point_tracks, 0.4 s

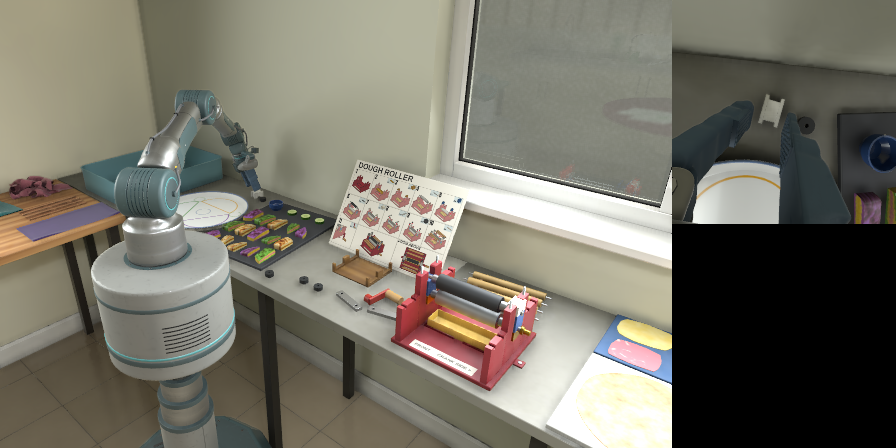R -325 -150 2132, 27 76 59, 60 34 -72, 39. Base. Camera 838, 0 -90 -43
0: (243.8, 161.4, 2.062)
1: (251.4, 183.9, 2.153)
2: (258.5, 188.1, 2.111)
base: (0.000, 0.000, 0.000)

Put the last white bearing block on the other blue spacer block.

0: (244.1, 162.5, 2.067)
1: (251.7, 184.9, 2.158)
2: (258.8, 189.1, 2.116)
